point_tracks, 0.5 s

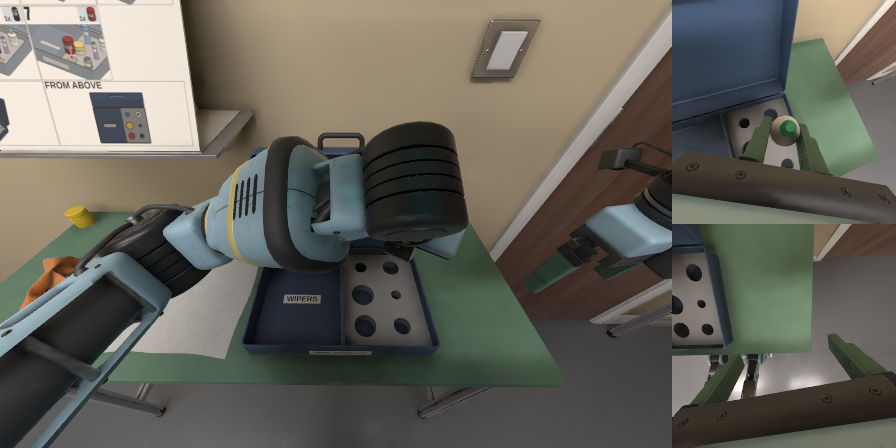R 330 72 311, -3 66 75, 98 -11 14, 110. L 118 20 361, 30 22 93, 86 35 -37, 32. Base. Head 0 44. Camera 461, 0 -72 -69
0: (672.3, 215.8, 0.221)
1: (531.9, 281.9, 0.302)
2: (610.4, 268.2, 0.320)
10: (408.6, 216.8, 0.250)
11: (425.0, 241.3, 0.351)
12: (393.0, 229.2, 0.370)
base: (0.000, 0.000, 0.000)
head: (0.001, 0.768)

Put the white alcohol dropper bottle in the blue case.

0: (671.0, 215.4, 0.222)
1: (531.3, 281.6, 0.303)
2: (609.8, 267.9, 0.320)
10: (407.8, 216.6, 0.250)
11: (422.8, 240.5, 0.352)
12: (394.2, 229.7, 0.370)
base: (0.000, -0.006, -0.009)
